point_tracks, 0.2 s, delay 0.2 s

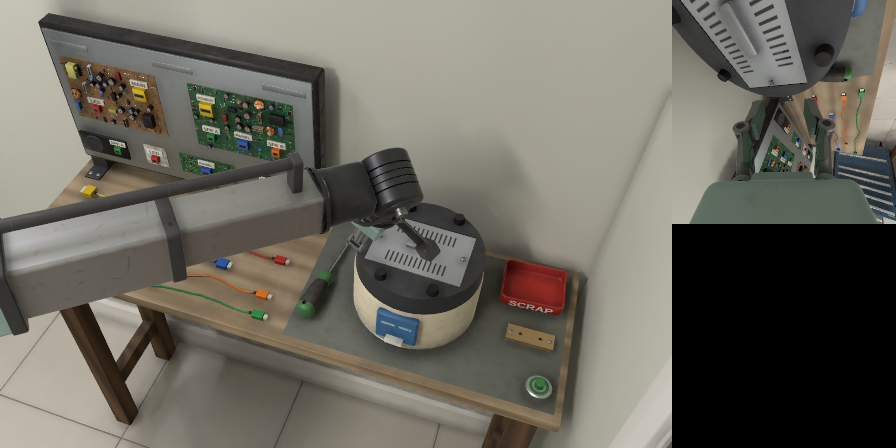R 55 8 1071, -6 26 96, -64 73 -24, 51. Base. Camera 986, 0 -68 -73
0: (378.6, 206.1, 0.955)
1: (383.0, 211.5, 1.079)
2: (355.1, 244.2, 1.062)
base: (0.000, 0.000, 0.000)

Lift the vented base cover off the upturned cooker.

0: (427.8, 168.4, 0.980)
1: (426.7, 207.6, 1.092)
2: (413.0, 238.5, 1.048)
